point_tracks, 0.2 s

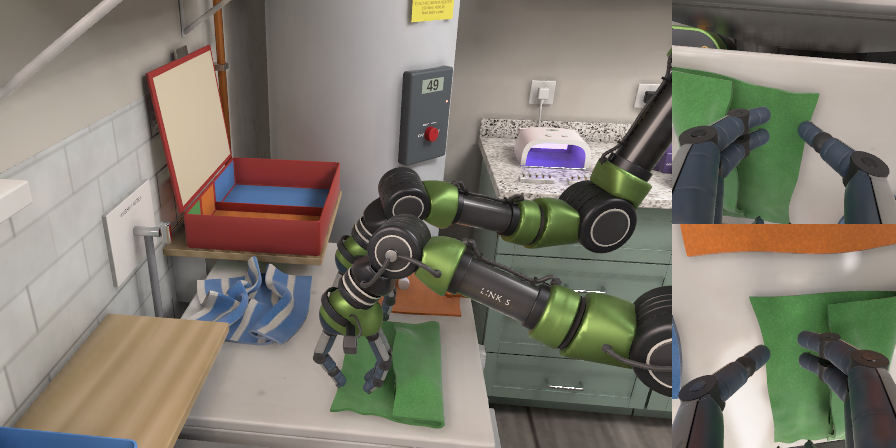R 51 160 1038, 6 91 41, 99 0 -15, 25, tips 0 -22 146, 12 21 146, -12 21 147. L 28 231 883, 6 91 41, -99 0 14, 25, tips 0 22 146, 12 -21 146, -12 -21 147. Base. Camera 628, 1 -91 -42
0: (360.9, 253.0, 0.988)
1: (351.0, 313.0, 1.041)
2: (376.6, 313.7, 1.034)
3: (0.000, -0.022, 0.146)
4: (0.012, 0.021, 0.146)
5: (-0.012, 0.021, 0.147)
10: (350.0, 309.3, 0.833)
11: (338.8, 376.3, 0.886)
12: (368.7, 377.6, 0.880)
13: (0.000, 0.022, 0.146)
14: (0.012, -0.021, 0.146)
15: (-0.012, -0.021, 0.147)
base: (0.000, 0.000, 0.000)

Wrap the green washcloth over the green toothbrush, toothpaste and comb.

0: (361.1, 253.2, 0.989)
1: (350.2, 313.0, 1.042)
2: (375.9, 313.9, 1.035)
3: (0.000, -0.021, 0.145)
10: (350.3, 309.4, 0.833)
11: (337.8, 376.2, 0.886)
12: (367.9, 377.8, 0.880)
14: (0.012, -0.020, 0.146)
15: (-0.012, -0.020, 0.147)
